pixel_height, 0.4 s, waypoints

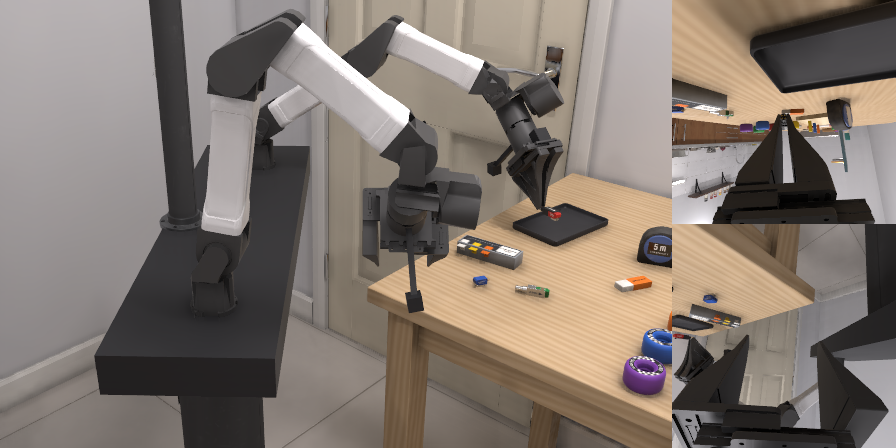R 106 549 1054, 4 65 76, -100 2 4, 74. L 392 581 1359, 34 66 -67, 89 1 46, 6. Camera 649, 0 42 91, 100 0 0

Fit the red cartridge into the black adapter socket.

R402260101500500500500 L544207046500493501494
